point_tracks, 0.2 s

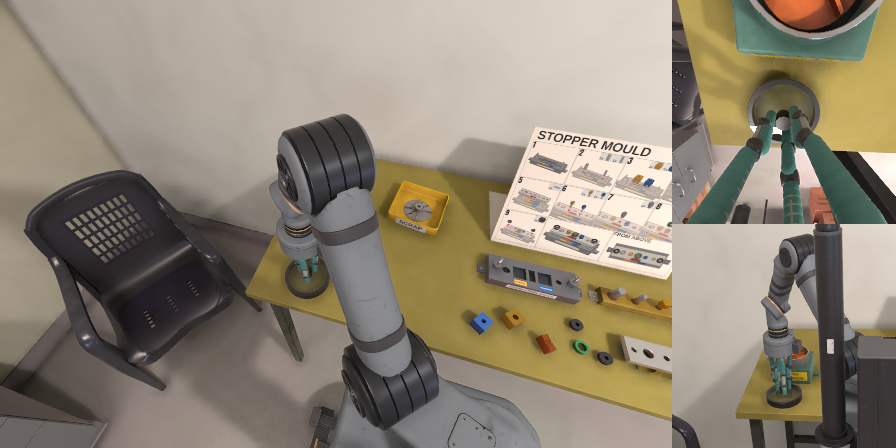R -75 122 789, 0 60 80, 87 -40 30, 25. Base. Camera 1585, 0 -60 -80
0: (302.1, 244.9, 0.693)
1: (298.5, 273.6, 0.782)
2: (313.9, 266.0, 0.796)
base: (0.000, 0.000, 0.000)

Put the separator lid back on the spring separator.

0: (302.0, 243.9, 0.690)
1: (302.7, 270.7, 0.783)
2: (309.5, 267.3, 0.789)
